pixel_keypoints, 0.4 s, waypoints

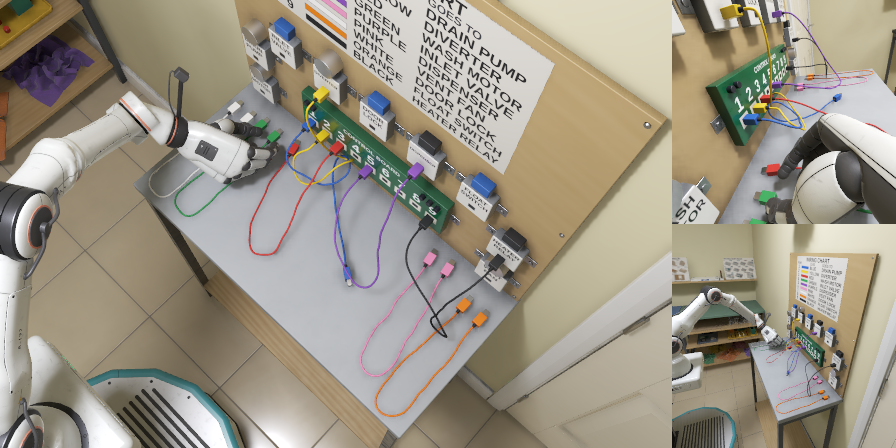R -157 -183 1513, 49 -21 84, 71 66 -25, 15, tips 21 40 177, 23 92 178, 8 62 106, -14 57 94, -30 55 85. Base. Camera 1368, -1 -38 -92

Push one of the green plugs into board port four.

R399382508428366507437378509t500500500i500500500m499500500r500500499l500500500 B500500500
